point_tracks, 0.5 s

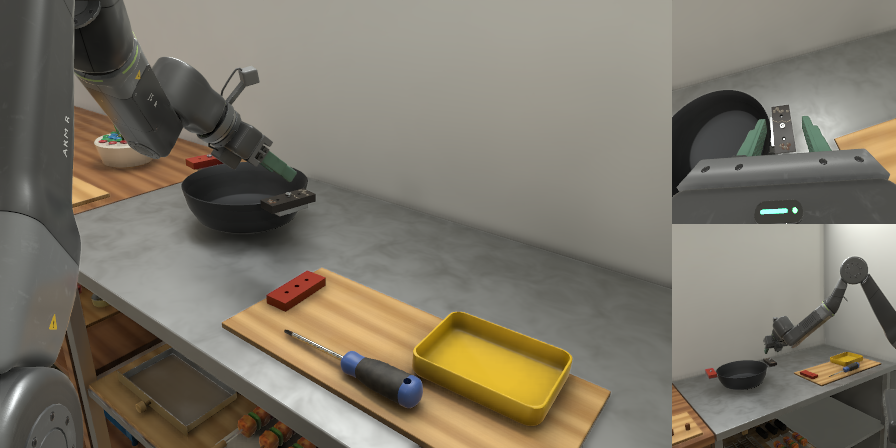R -97 -94 936, 59 42 68, 59 35 -73, 51. Base. Camera 1312, 1 -91 -41
0: (225.8, 129.1, 0.854)
1: (267.0, 161.8, 0.961)
2: (288.5, 173.3, 0.910)
base: (0.000, 0.000, 0.000)

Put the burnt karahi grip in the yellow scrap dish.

0: (226.0, 128.2, 0.855)
1: (265.2, 160.6, 0.965)
2: (288.4, 171.0, 0.915)
